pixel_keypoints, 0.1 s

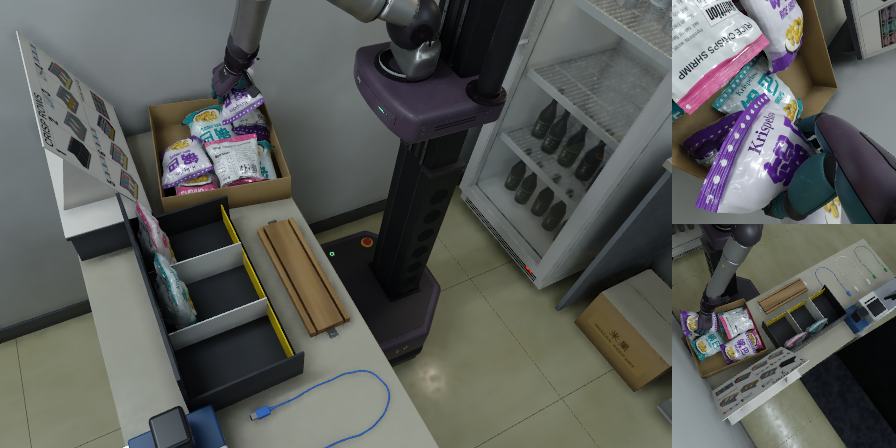R -273 -368 1451, 22 3 97, -91 37 20, 65, tips 16 6 124, 21 86 125, 4 86 125, -13 82 122, -27 83 109. Base. Camera 1896, 8 -63 -77

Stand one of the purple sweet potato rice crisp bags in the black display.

R384285500414296501392312499t500503500i500497500m500499500r500498500l499500500
